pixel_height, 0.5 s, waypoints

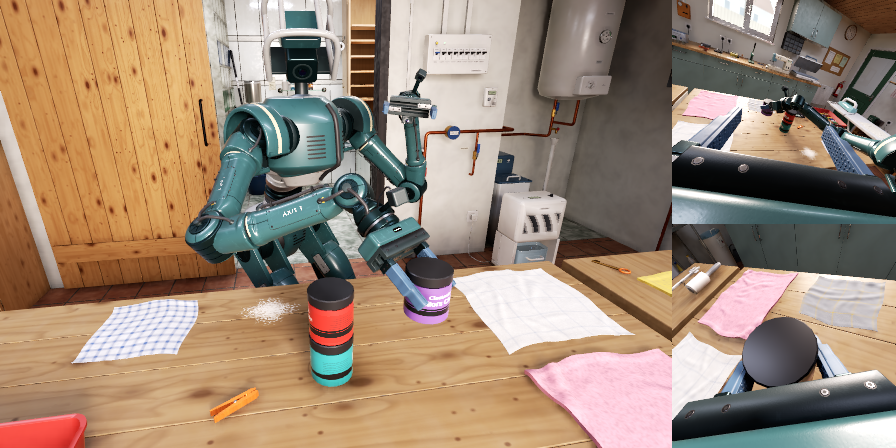R 145 306 491, 56 57 -60, -73 0 -68, 66. L 188 83 988, -17 7 -98, -98 -10 16, 110. Camera 457, 0 37 93, 100 1 0

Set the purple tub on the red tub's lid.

R382244233500502500490 L409111374
